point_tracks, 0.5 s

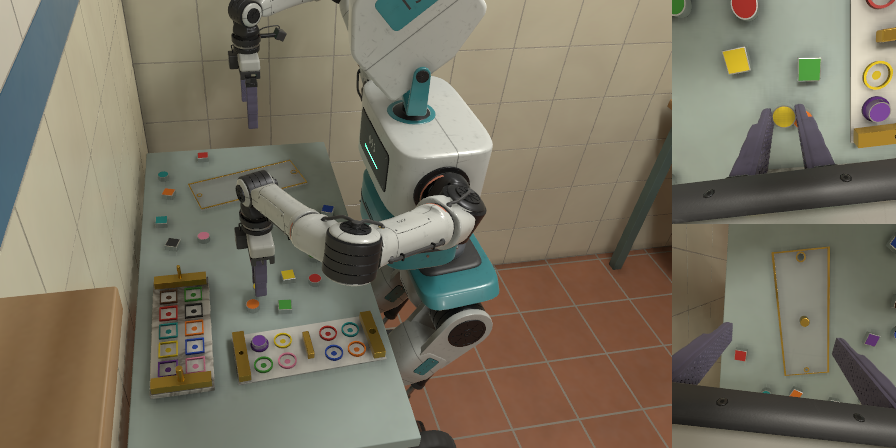R -223 -295 1597, -5 76 64, 23 64 -74, 128. L -165 130 1336, -5 76 64, 25 63 -73, 29. Base. Camera 1014, 5 -76 -64
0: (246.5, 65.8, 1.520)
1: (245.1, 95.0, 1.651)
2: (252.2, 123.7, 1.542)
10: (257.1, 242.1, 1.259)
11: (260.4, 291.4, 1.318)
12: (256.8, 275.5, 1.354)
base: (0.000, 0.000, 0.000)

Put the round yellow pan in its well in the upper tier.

0: (246.6, 65.8, 1.520)
1: (245.2, 95.0, 1.651)
2: (252.3, 123.7, 1.542)
10: (276.9, 276.8, 1.186)
11: (279.4, 326.1, 1.247)
12: (275.9, 311.2, 1.278)
